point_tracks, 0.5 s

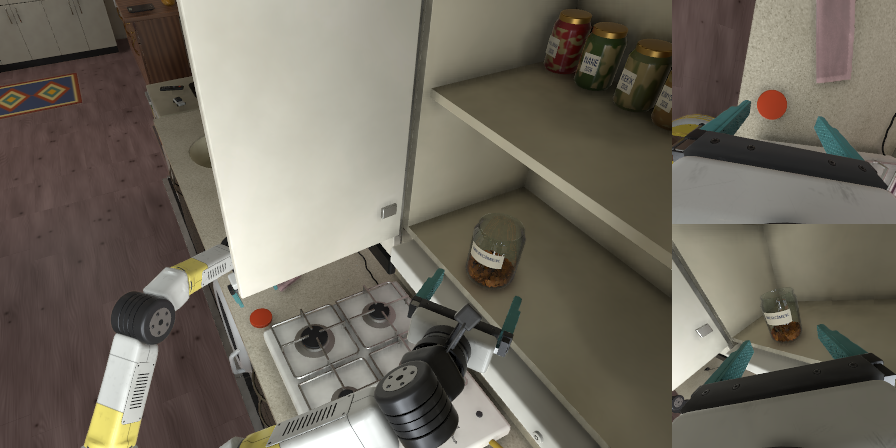R 216 105 758, 48 -38 79, 87 31 -38, 110. L -254 227 1587, 10 58 81, 87 -44 21, 110. Camera 2219, -1 -76 -65
0: (451.7, 334.3, 0.663)
1: (434.6, 276.1, 0.783)
2: (516.7, 306.8, 0.733)
10: (247.5, 274.9, 1.490)
11: (274.6, 283.7, 1.600)
12: (238.4, 302.6, 1.574)

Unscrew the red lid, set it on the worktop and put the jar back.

0: (448.7, 341.1, 0.653)
1: (431.6, 281.4, 0.772)
2: (514.7, 312.8, 0.723)
10: (247.4, 274.6, 1.489)
11: (274.5, 283.2, 1.600)
12: (238.3, 302.2, 1.574)
